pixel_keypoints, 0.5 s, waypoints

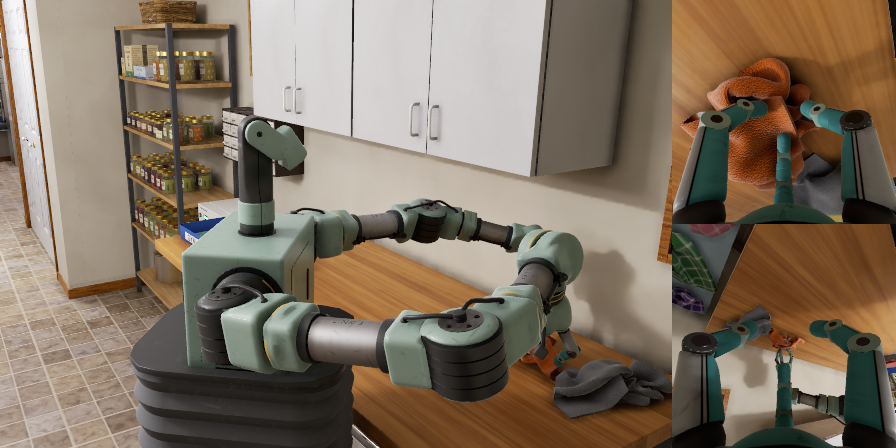R 355 216 1116, 14 70 70, -70 -43 57, 67, tips 0 -41 147, 35 21 146, -36 21 146. L 513 272 1647, 10 95 31, 88 -22 41, 44, tips 0 30 147, 26 -15 146, -26 -15 147. Base. Camera 765, 1 -96 -28

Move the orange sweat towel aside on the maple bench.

R705619500722702499677661501t500500500i500500500m500500500 L698592502701652499688658502t500492500i493503500m507504500 B500500500
